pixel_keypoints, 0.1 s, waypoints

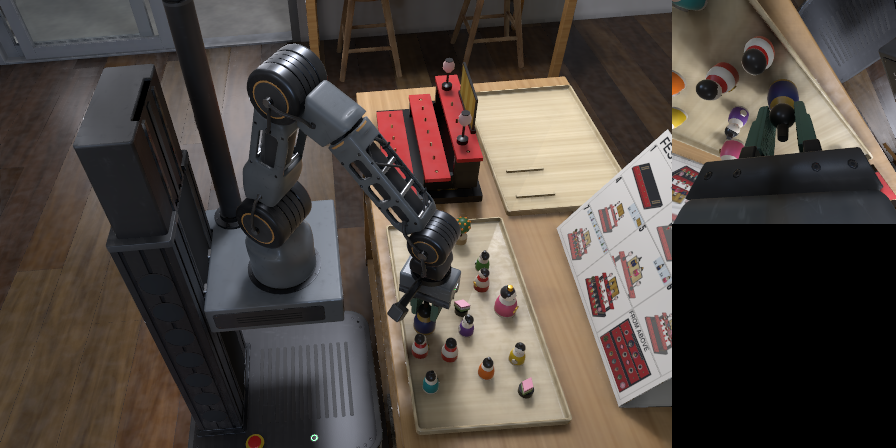R 170 154 1094, 5 70 72, -88 -31 36, 26. Base. Camera 962, -6 -70 -72

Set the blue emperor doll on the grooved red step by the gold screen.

R594553496600621497580610495 B500500500
